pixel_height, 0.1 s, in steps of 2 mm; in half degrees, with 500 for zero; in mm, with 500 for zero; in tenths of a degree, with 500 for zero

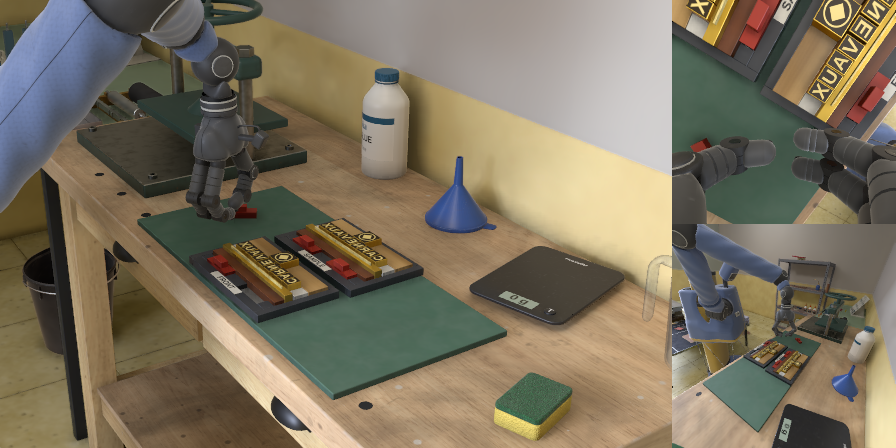R -177 675 1520, 4 100 0, -49 2 -87, 15, tips 0 -19 158, 15 18 160, -15 18 160. Base. Camera 1626, 0 42 91, 100 -1 0

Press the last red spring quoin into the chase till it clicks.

R233201473499470503501t500500500i500500500m500500500 B500500500
